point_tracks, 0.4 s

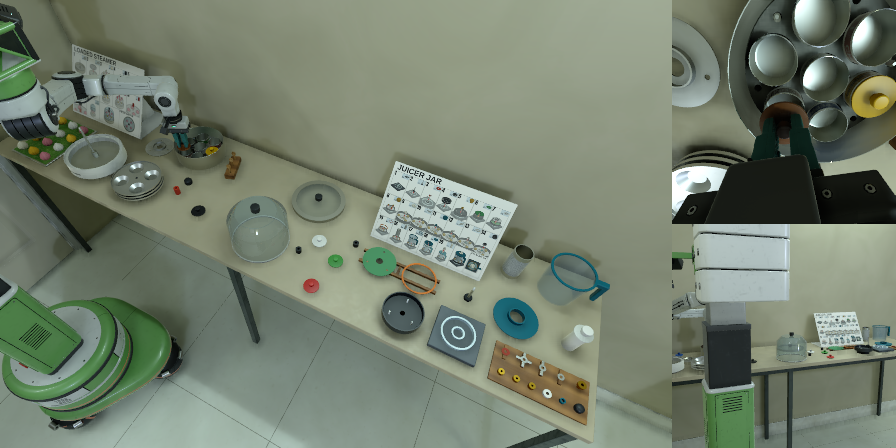R -643 -338 1585, -4 61 79, 100 -1 6, 16. Base. Camera 1977, 4 -61 -79
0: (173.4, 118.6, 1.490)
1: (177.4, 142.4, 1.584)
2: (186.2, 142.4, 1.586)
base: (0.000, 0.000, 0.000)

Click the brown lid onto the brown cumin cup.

0: (175.4, 124.4, 1.512)
1: (180.4, 147.5, 1.605)
2: (186.9, 147.5, 1.607)
